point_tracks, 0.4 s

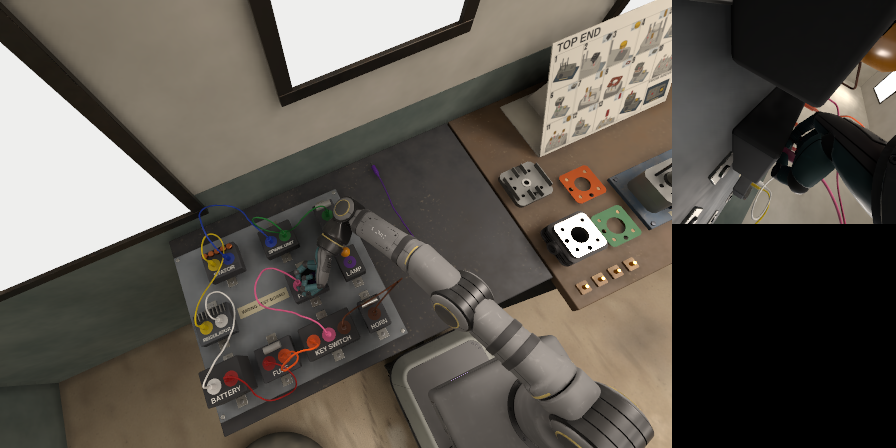R -98 145 861, -87 39 29, 27 89 -37, 0, tips 13 32 89, 15 49 92, 6 38 52. Base. Camera 901, -6 -36 -93
0: (338.1, 265.8, 0.826)
1: (293.3, 279.7, 0.865)
2: (295.2, 287.6, 0.857)
3: (0.013, 0.032, 0.089)
4: (0.015, 0.049, 0.092)
5: (0.006, 0.038, 0.052)
base: (0.000, 0.000, 0.000)

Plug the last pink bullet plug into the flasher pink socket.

0: (338.4, 266.9, 0.827)
1: (293.7, 280.7, 0.866)
2: (295.7, 288.6, 0.859)
3: (0.014, 0.037, 0.085)
4: (0.017, 0.042, 0.088)
